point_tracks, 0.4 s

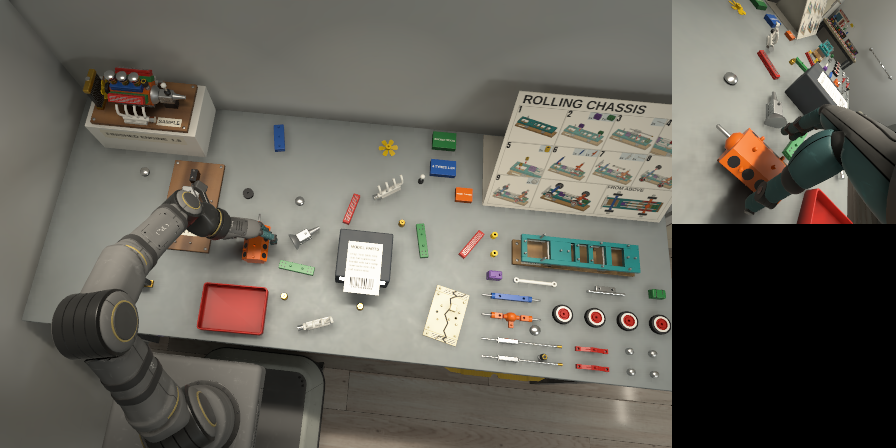R -187 29 1135, 0 31 95, 100 6 -2, 78, tips 13 -7 104, 18 82 106, 4 85 106. Base. Camera 1153, 0 -31 -95
0: (242.2, 218.5, 1.021)
1: (229.8, 234.5, 1.136)
2: (273.1, 237.2, 1.134)
3: (0.013, -0.007, 0.104)
4: (0.018, 0.082, 0.106)
5: (0.004, 0.085, 0.106)
base: (0.000, 0.000, 0.000)

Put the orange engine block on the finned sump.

0: (243.2, 219.4, 1.023)
1: (230.8, 235.3, 1.138)
2: (274.2, 238.0, 1.136)
4: (0.018, 0.086, 0.105)
